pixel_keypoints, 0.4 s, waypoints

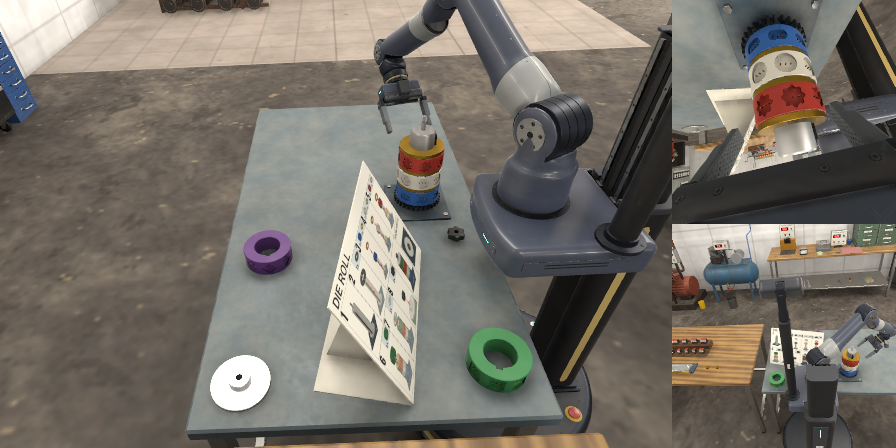R 201 -272 1234, 23 96 -14, 96 -20 22, 106. Base. Camera 815, -4 -76 -65

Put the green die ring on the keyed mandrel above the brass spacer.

R561247409559320430584313421 B500500500
